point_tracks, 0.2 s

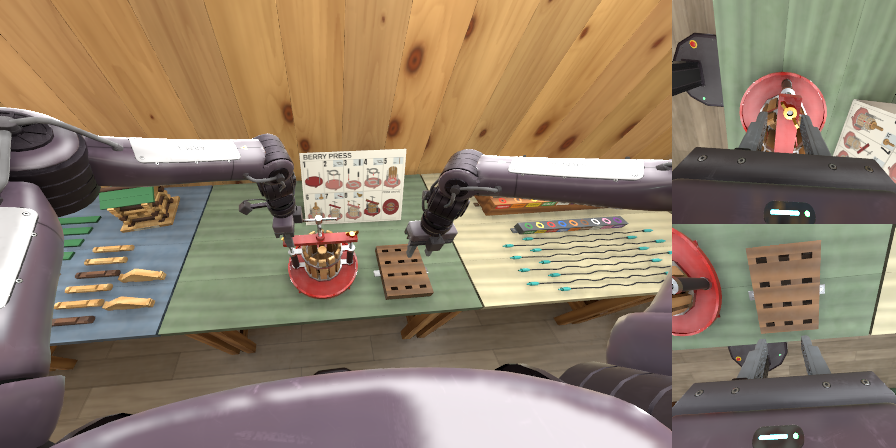R 238 81 644, 0 62 79, 100 -6 5, 44. L -135 37 664, 0 61 79, -9 -79 61, 43. Base. Camera 778, 0 -62 -79
0: (432.4, 225.7, 0.550)
1: (407.1, 251.9, 0.642)
2: (428.8, 250.4, 0.646)
10: (281.9, 208.3, 0.570)
11: (289.7, 226.9, 0.684)
12: (289.1, 244.2, 0.645)
base: (0.000, 0.000, 0.000)

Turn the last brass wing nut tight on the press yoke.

0: (432.9, 225.9, 0.549)
1: (407.5, 252.0, 0.642)
2: (429.2, 250.5, 0.645)
10: (287.0, 213.7, 0.559)
11: (294.1, 231.6, 0.672)
12: (293.7, 249.5, 0.634)
